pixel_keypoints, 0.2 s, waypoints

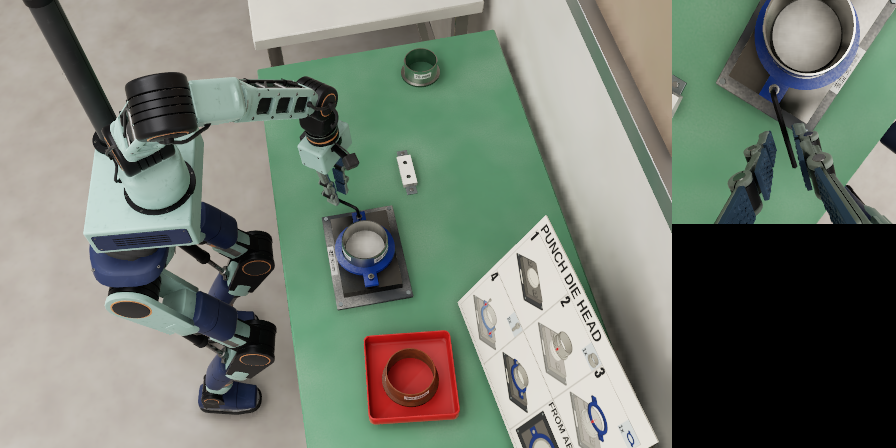R 2 -70 1630, 15 56 81, -56 72 -40, 22. Base. Camera 1446, -8 -53 -85

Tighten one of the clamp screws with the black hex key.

R491401506504444506494465506 B500500500
